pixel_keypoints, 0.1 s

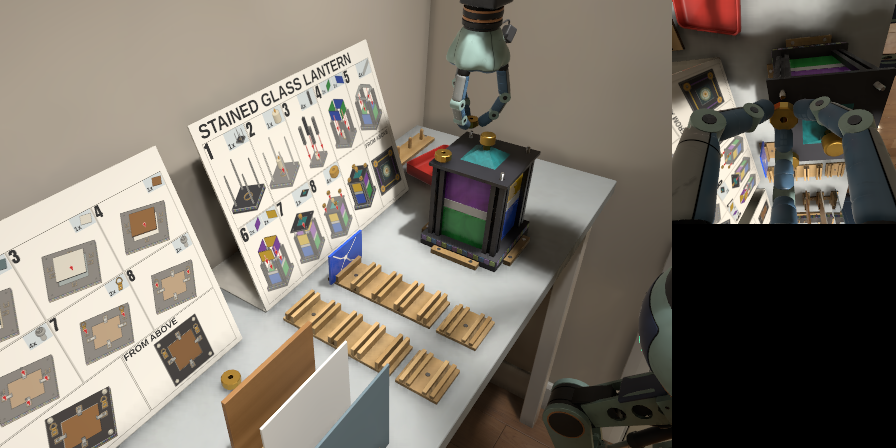R 224 -177 947, 3 81 58, 30 55 -78, 20, tips 0 -19 146, 16 9 146, -15 9 147. Base. Camera 1396, -3 -81 -58

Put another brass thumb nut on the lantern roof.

R641232500629334494637344506t500509496i490494495m511492494 B500500500
